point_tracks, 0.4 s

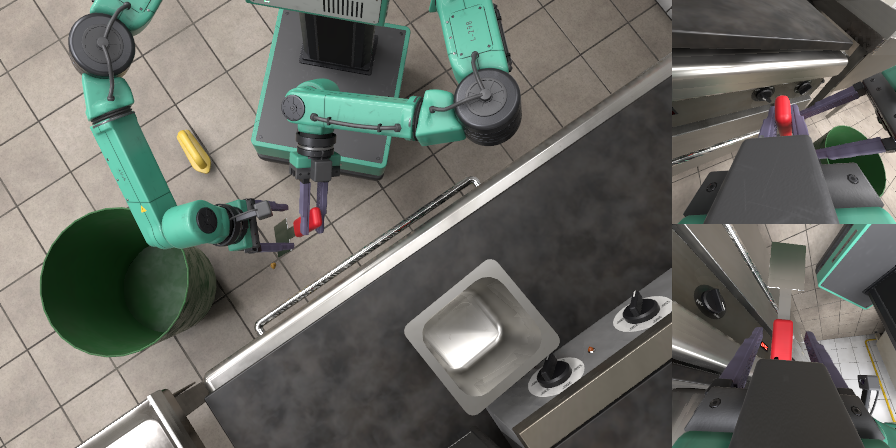R -97 5 1063, 54 2 84, -16 -98 13, 62. L -43 5 1032, -5 93 37, -92 10 -39, 18. Camera 1817, 0 -14 -99
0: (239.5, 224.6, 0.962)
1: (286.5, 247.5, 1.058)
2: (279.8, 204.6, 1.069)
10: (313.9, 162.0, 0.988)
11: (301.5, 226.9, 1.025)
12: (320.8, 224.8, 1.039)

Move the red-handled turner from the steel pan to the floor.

0: (254.0, 224.5, 0.993)
1: (298.4, 247.2, 1.088)
2: (291.8, 205.6, 1.099)
10: (313.9, 161.8, 0.987)
11: (306.0, 226.2, 1.028)
12: (316.3, 225.1, 1.035)
